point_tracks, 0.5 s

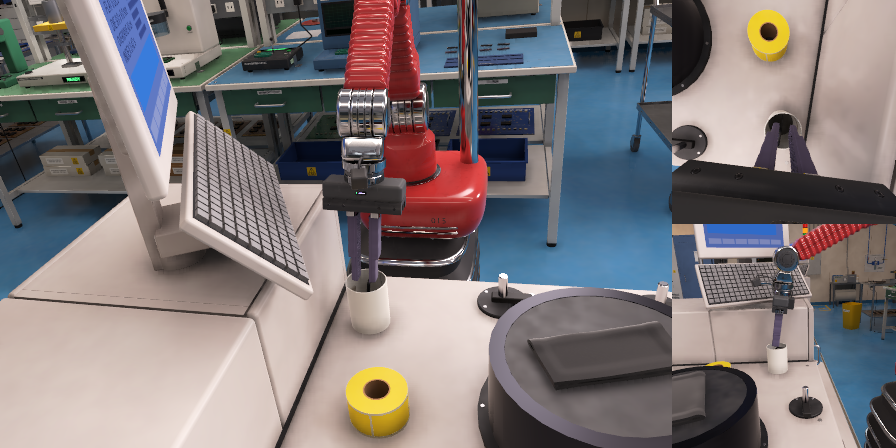R 49 83 961, 3 93 37, -96 -8 27, 18. Camera 664, -13 -86 -49
0: (363.4, 205.7, 0.916)
1: (374.8, 272.7, 0.956)
2: (353.1, 270.4, 0.966)

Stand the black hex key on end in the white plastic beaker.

0: (361.0, 157.5, 0.894)
1: (384.1, 229.2, 0.929)
2: (338.6, 225.1, 0.949)
